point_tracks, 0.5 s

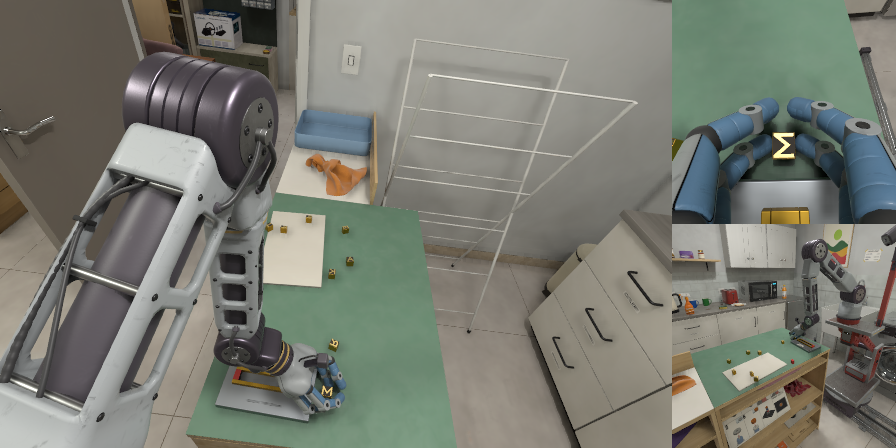R -6 349 661, 62 63 46, -13 67 -73, 6, tips 18 -11 146, 18 11 145, -18 17 146, -18 -18 146. Base. Camera 730, 10 -73 -68
0: (292.4, 366.4, 0.606)
1: (332.9, 384.1, 0.671)
2: (331.1, 397.2, 0.652)
3: (0.018, -0.011, 0.146)
4: (0.018, 0.011, 0.145)
5: (-0.018, 0.017, 0.146)
6: (-0.018, -0.018, 0.146)
base: (0.000, 0.000, 0.000)

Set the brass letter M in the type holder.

0: (292.2, 365.9, 0.605)
1: (333.6, 377.3, 0.680)
2: (330.0, 403.8, 0.642)
3: (0.018, -0.024, 0.147)
4: (0.018, 0.024, 0.147)
5: (-0.018, 0.024, 0.147)
6: (-0.018, -0.024, 0.147)
